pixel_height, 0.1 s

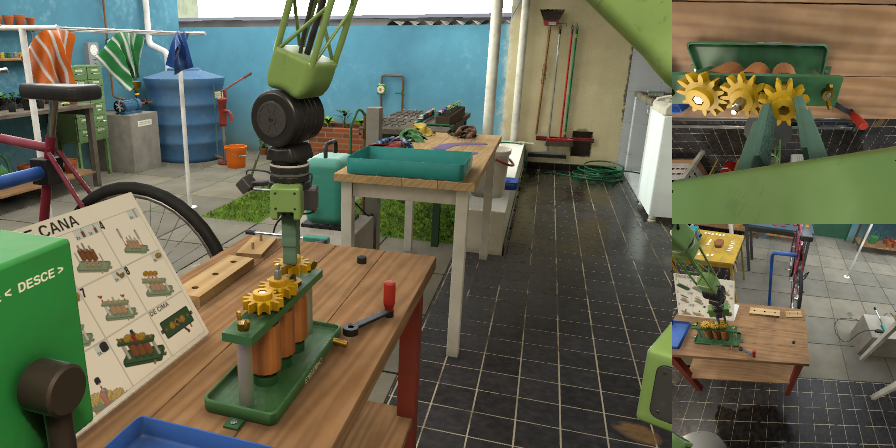R -74 346 930, 0 100 0, 7 0 100, 26. Base. Camera 524, 0 29 96, 100 0 0

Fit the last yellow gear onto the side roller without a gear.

R291266166500500500474 B500500500
